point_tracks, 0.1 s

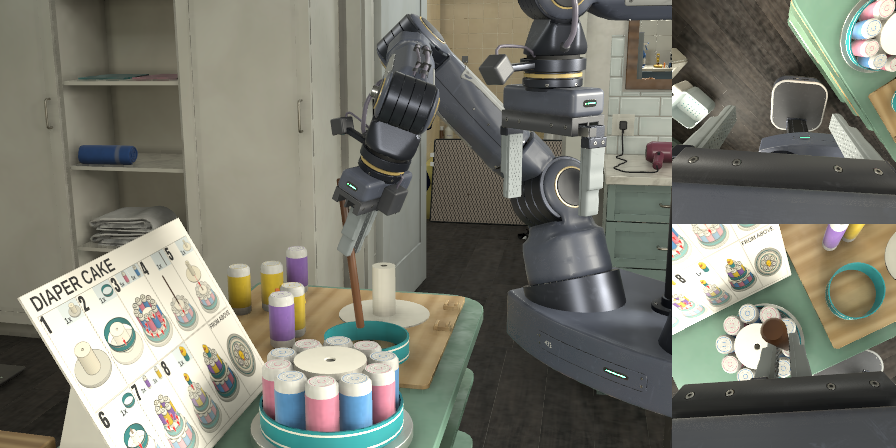R 21 28 1248, -32 83 45, 60 -19 77, 11. L 238 -32 987, 2 97 23, -50 -19 85, 110. Base. Camera 576, -2 -97 -23
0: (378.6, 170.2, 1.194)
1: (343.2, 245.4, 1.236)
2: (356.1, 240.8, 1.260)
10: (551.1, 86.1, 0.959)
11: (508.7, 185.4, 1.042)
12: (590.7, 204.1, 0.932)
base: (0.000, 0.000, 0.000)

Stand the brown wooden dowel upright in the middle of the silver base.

0: (375.7, 175.0, 1.155)
1: (333.1, 247.2, 1.201)
2: (341.0, 243.9, 1.218)
10: (551.1, 86.2, 0.959)
11: (508.8, 185.4, 1.042)
12: (590.8, 204.3, 0.932)
